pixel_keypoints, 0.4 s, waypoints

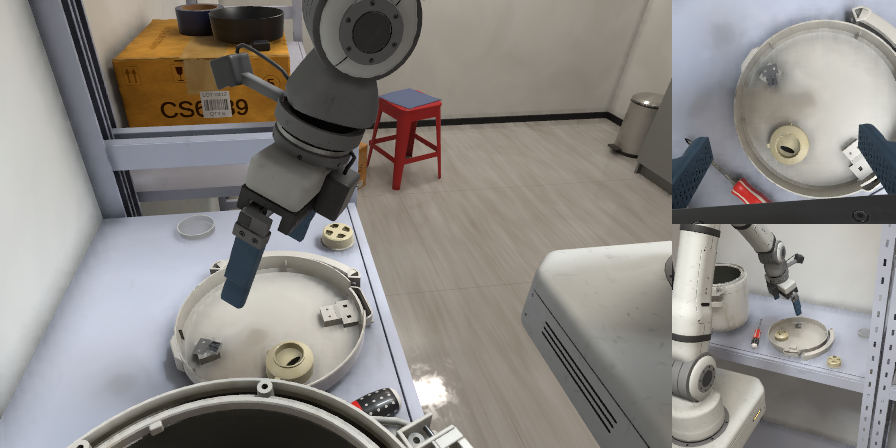R -62 30 424, -35 76 55, 36 -43 83, 110. Camera 408, 1 -82 -57

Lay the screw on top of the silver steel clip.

done
